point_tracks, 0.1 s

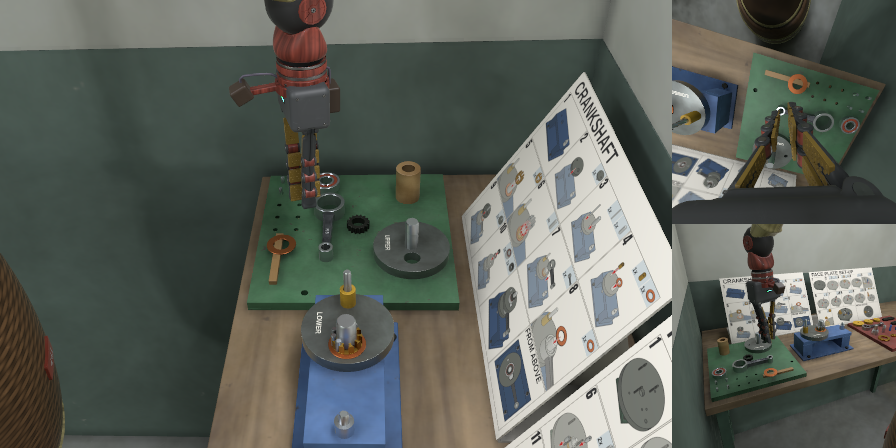R -42 -47 998, 1 80 61, -27 -58 77, 13. Camera 743, -4 -77 -64
0: (302.6, 115.7, 0.925)
1: (308.4, 196.6, 0.985)
2: (302.9, 184.0, 1.011)

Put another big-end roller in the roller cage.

0: (291.8, 111.1, 0.983)
1: (298.3, 187.0, 1.046)
2: (293.9, 175.1, 1.070)
